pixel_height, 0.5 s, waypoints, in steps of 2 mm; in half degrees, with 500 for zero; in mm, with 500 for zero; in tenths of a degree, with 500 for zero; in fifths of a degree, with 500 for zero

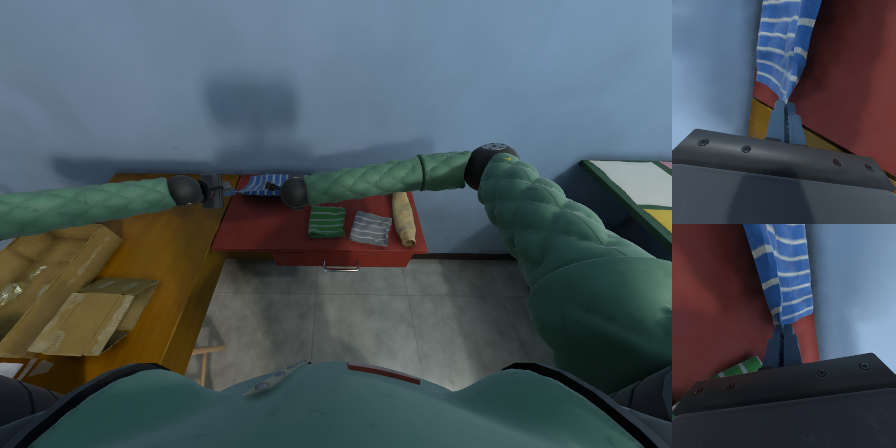R -140 588 609, -14 68 72, 0 -72 69, 2. L -390 589 611, 20 68 70, -1 72 -70, 2. Base. Head 0 52. Camera 1434, 0 79 61, 100 0 0

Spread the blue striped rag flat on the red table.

R296206413509500500498 L228206412509500500498 B500500500 E501500
